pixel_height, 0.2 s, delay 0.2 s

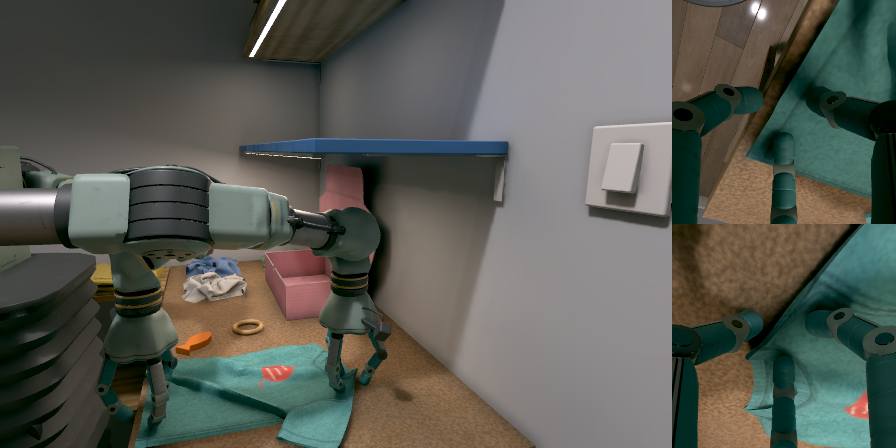R 22 368 642, 0 100 1, -100 0 -2, 36, tips 0 -26 147, 22 13 147, -23 13 146. L -271 367 550, -1 100 -1, 26 1 97, 36, tips 0 26 146, 22 -13 147, -23 -13 146. Base. Camera 385, 0 17 99, 100 -1 0

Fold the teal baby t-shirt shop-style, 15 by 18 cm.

R346377014500500500501i500500500m500500500 L146409015500500500501t500500500i500499500m501500500 B500500500
